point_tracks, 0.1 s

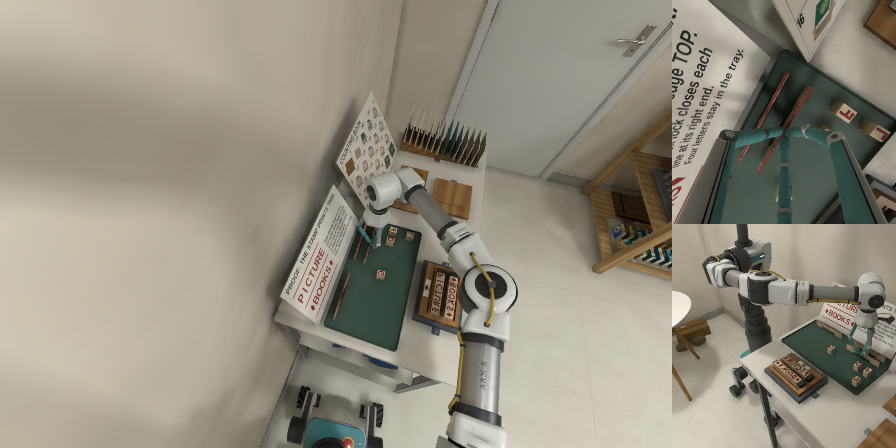R 128 61 1032, 0 54 84, 95 27 -18, 2, tips 0 -8 200, 5 5 199, -6 5 199. Camera 935, 0 -54 -84
0: (374.5, 221.7, 0.931)
1: (367.7, 239.0, 1.034)
2: (373.7, 240.7, 1.030)
3: (0.000, -0.008, 0.200)
4: (0.005, 0.005, 0.199)
5: (-0.006, 0.005, 0.199)

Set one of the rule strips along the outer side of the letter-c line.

0: (375.0, 219.1, 0.918)
1: (368.4, 236.9, 1.021)
2: (373.9, 238.5, 1.017)
3: (0.000, -0.001, 0.197)
4: (0.001, 0.001, 0.197)
5: (-0.002, 0.001, 0.197)
